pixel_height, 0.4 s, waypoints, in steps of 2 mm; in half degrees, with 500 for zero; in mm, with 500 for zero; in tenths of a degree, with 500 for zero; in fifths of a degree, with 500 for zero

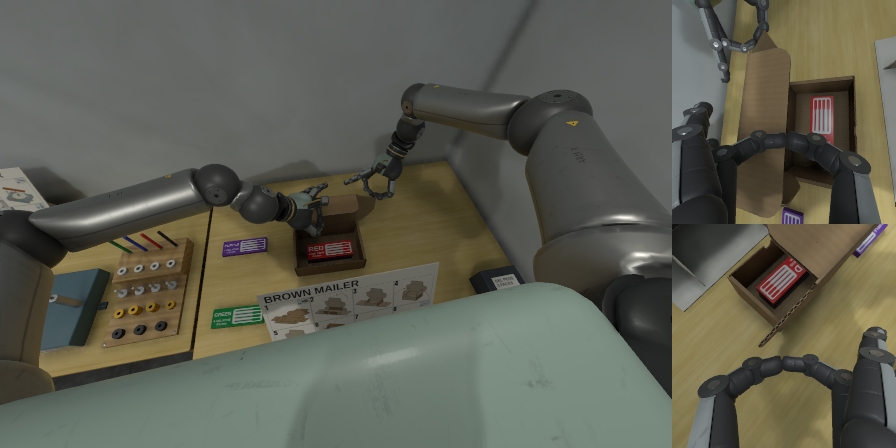R 118 588 477, -39 85 -35, -80 -12 58, 0, tips 0 -10 128, 23 92 138, 0 5 130, -23 91 138. L -42 537 363, 48 77 41, 12 41 -90, 0, tips 0 11 129, 23 -84 142, 0 -3 129, -23 -85 142. Base. Head -12 58. Camera 1537, 0 85 53, 100 0 0

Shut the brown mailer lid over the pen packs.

R370195474t500502500i500503497m500497499r500500500 L319204524471500496500t500498499i500495496m500501500r500495496 B500500500
